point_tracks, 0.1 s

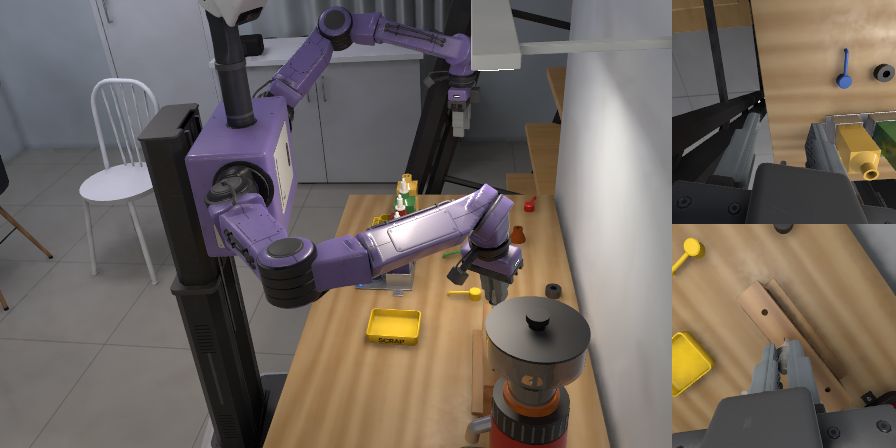R 299 129 1160, 25 71 65, 77 26 -58, 12. L 342 -260 1692, 10 86 51, -44 50 -75, 46. Base. Camera 905, -10 -85 -51
0: (489.5, 248.2, 1.082)
1: (487.6, 289.6, 1.169)
2: (503.3, 295.2, 1.151)
10: (461.0, 84.5, 1.631)
11: (457.1, 131.9, 1.667)
12: (464.1, 122.7, 1.717)
base: (0.000, 0.000, 0.000)

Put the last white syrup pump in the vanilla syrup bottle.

0: (489.5, 219.7, 1.054)
1: (488.5, 264.6, 1.141)
2: (502.7, 269.3, 1.125)
10: (460.9, 84.4, 1.631)
11: (457.1, 131.8, 1.668)
12: (464.0, 122.6, 1.717)
